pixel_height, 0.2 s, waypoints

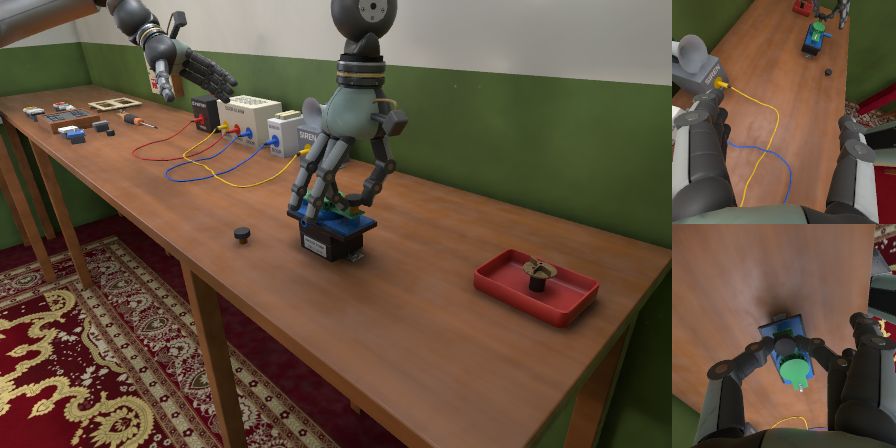R 14 237 560, -8 100 -5, -86 -9 -51, 20, tips 0 -19 144, 23 79 145, 0 18 146, -23 80 145. L -283 145 924, 63 59 -50, -56 -9 -82, 126, tips 0 76 145, 23 -74 147, 0 -74 147, -23 -74 147. Base. Camera 335, -2 44 90, 100 5 0

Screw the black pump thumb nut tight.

R354195099501553501485t500512496i500499500m500482492r500500500 L199091190 B500500500
